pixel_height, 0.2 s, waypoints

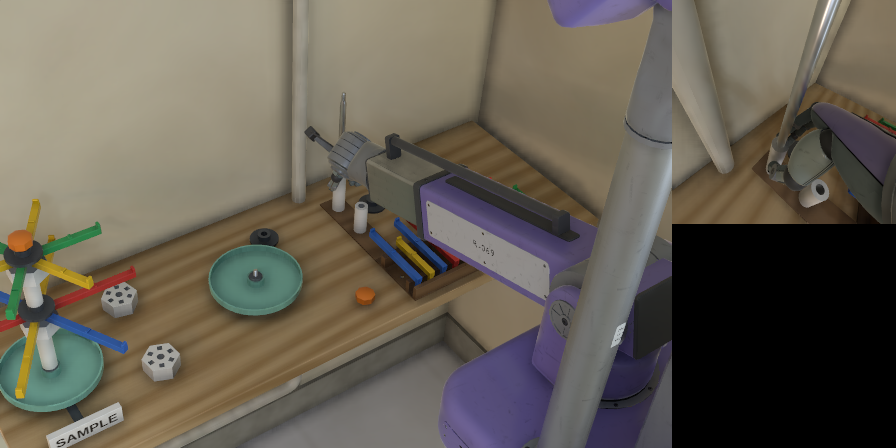R 54 1217 1500, -34 90 26, 62 0 79, 33, tips 15 23 122, 24 71 123, 7 72 123, -9 32 78, -19 32 71. Base. Camera 1297, 2 66 75, 100 -3 0

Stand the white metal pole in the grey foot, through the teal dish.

R340178079501500501501t500500500i500500500m500500500r500500500l500500500 B500500500
